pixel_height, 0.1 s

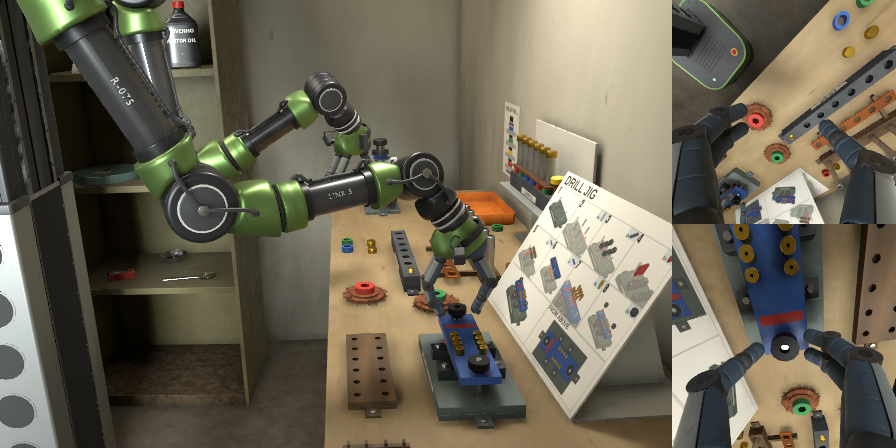R 188 442 967, 0 100 0, -100 0 8, 43, tips 0 -31 146, 12 30 147, -12 30 146. L 28 330 1337, 0 100 0, 75 0 66, 78, tips 0 48 146, 12 -47 147, -12 -47 147. Base. Camera 531, -1 29 96, 100 4 0

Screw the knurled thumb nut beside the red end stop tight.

R457304088500500500498t500502500i500498500m500498500 L354192201500500500501t500500500m500500500 B500500500
